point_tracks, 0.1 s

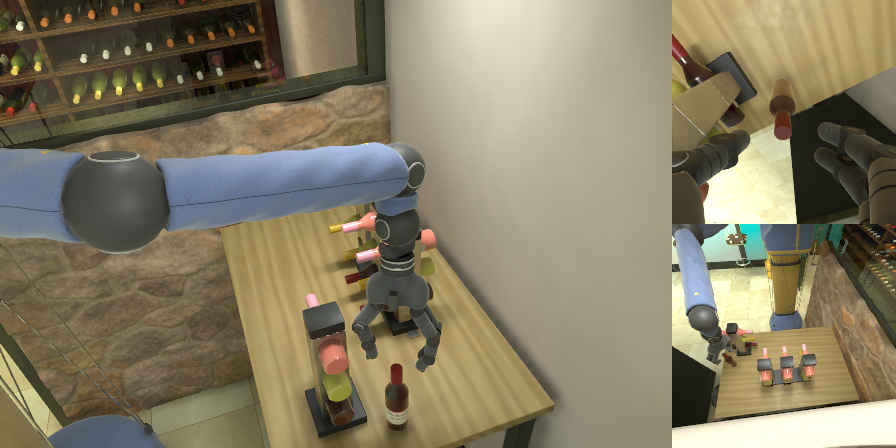R 115 243 967, 4 92 38, 96 6 -26, 73, tips 0 -49 177, 15 47 178, -15 46 178. Base. Camera 1010, -8 -79 -61
0: (396.3, 296.6, 0.921)
1: (372.1, 348.8, 0.979)
2: (421.0, 355.0, 0.955)
3: (0.000, -0.049, 0.177)
4: (0.015, 0.047, 0.178)
5: (-0.015, 0.046, 0.178)
base: (0.000, 0.000, 0.000)

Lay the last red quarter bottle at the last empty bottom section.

0: (398.6, 300.6, 0.924)
1: (371.1, 351.7, 0.981)
2: (419.8, 360.9, 0.955)
5: (-0.015, 0.047, 0.178)
